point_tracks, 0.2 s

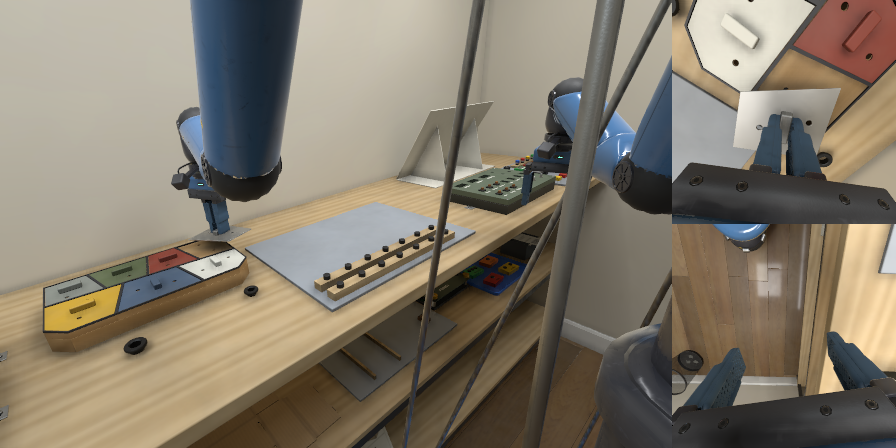R 488 -49 769, 6 92 38, -78 -19 60, 94. L -266 6 777, 7 92 38, -90 -10 42, 12. Base. Camera 364, -6 -92 -38
0: (560.4, 148.0, 0.724)
1: (580.9, 205.3, 0.735)
2: (522.5, 197.7, 0.803)
10: (207.4, 174.6, 0.732)
11: (213.4, 225.1, 0.784)
12: (224.1, 226.6, 0.770)
base: (0.000, 0.000, 0.000)

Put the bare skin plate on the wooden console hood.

0: (560.3, 148.0, 0.724)
1: (580.9, 205.3, 0.735)
2: (522.5, 197.7, 0.803)
10: (196.2, 178.2, 0.723)
11: (205.6, 228.8, 0.775)
12: (210.0, 230.8, 0.762)
